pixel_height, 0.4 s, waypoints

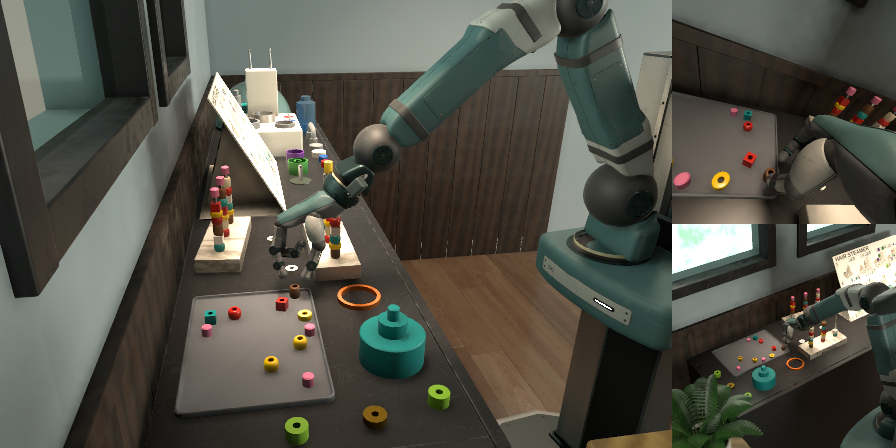R -66 409 769, -9 94 -33, -96 0 27, 11, tips 16 29 124, 15 66 125, 7 44 74. Base. Camera 454, 0 39 92, 100 0 0

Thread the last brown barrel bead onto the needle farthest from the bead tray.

R293283025500499500500t500500500i500500500m500500500
